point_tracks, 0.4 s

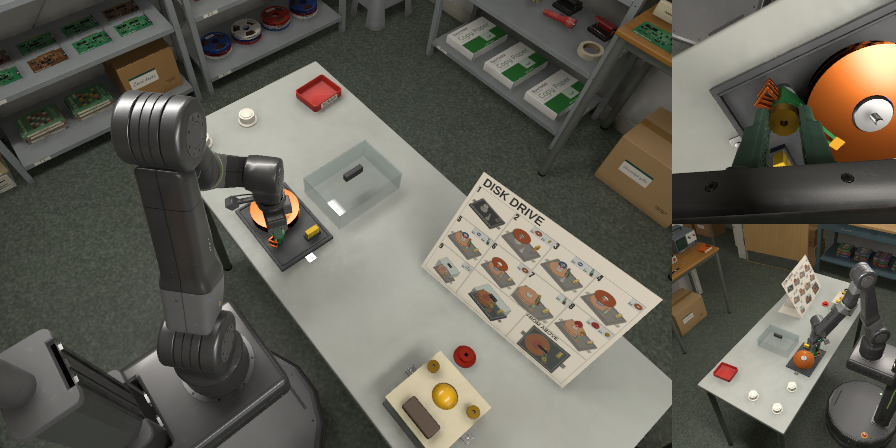R -151 13 1195, -1 53 85, -30 -81 50, 24. Base. Camera 1100, 1 -53 -85
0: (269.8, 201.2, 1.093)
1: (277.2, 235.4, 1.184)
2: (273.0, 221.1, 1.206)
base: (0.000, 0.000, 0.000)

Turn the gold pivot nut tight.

0: (269.6, 201.6, 1.093)
1: (270.9, 233.1, 1.187)
2: (278.9, 224.1, 1.202)
